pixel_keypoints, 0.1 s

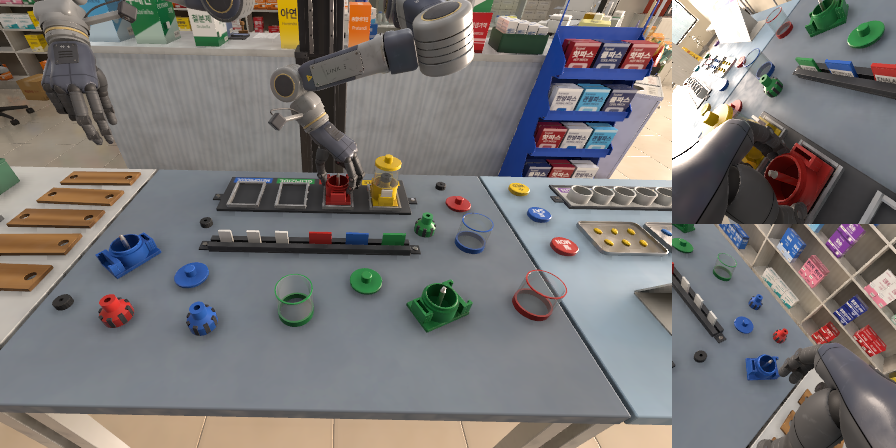R -428 -182 585, -1 77 64, 33 61 -72, 72, tips 15 3 124, 24 90 126, 6 91 125, -10 41 66, -21 39 60. L 2 -95 736, 0 75 66, -90 -28 32, 51, tips 16 -16 124, 23 -82 125, 6 -82 125, -10 -43 56, -22 -42 51. Base. Camera 445, 2 -77 -64

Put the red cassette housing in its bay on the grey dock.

R238248500276342497267368504t500500500i500500500m500500500r500500500l500500500 L500371505490437502511446508t501478495i499511499m500512498r500501500l501500500 B500500500
